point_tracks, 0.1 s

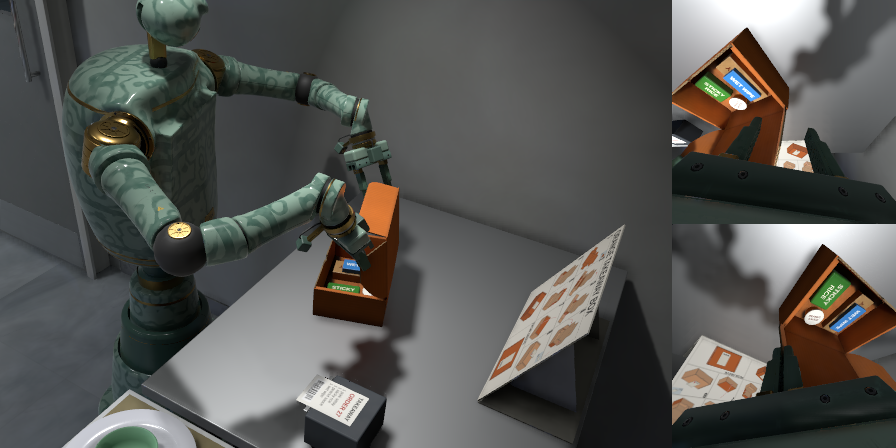R 58 83 1336, 38 65 66, -52 -44 73, 2. L 107 -82 1610, 28 95 14, 81 -32 50, 60. Base. Camera 980, 6 -84 -54
0: (341.1, 225.4, 1.257)
1: (365.2, 264.6, 1.328)
2: (359.3, 259.5, 1.344)
10: (363.9, 145.6, 1.592)
11: (389.0, 186.4, 1.630)
12: (364.7, 195.6, 1.590)
base: (0.000, 0.000, 0.000)

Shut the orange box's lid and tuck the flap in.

0: (341.1, 225.6, 1.256)
1: (365.4, 264.7, 1.327)
2: (359.1, 259.2, 1.344)
10: (367.5, 147.6, 1.582)
11: (393.2, 188.3, 1.619)
12: (369.0, 197.9, 1.579)
